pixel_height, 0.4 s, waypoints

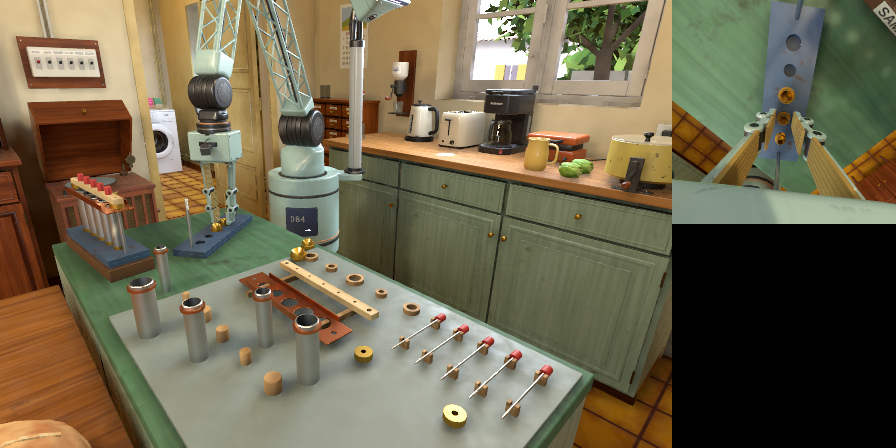R -330 374 1106, 0 100 0, -98 0 21, 33. Base. Camera 426, 0 34 94, 100 0 0

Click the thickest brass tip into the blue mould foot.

R230206085500499500520 B500500500
